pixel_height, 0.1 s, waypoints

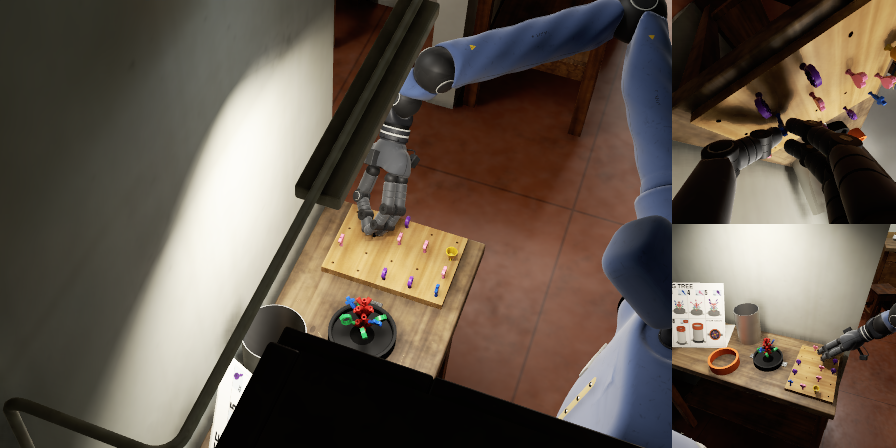R 99 1618 1317, -22 75 -63, 60 -40 -69, 2, tips 0 -13 176, 15 11 178, -15 11 178. Camera 1655, 1 78 63, 100 -2 0

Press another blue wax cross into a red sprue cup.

R371222040500500500498t500501499i500498500m500497500
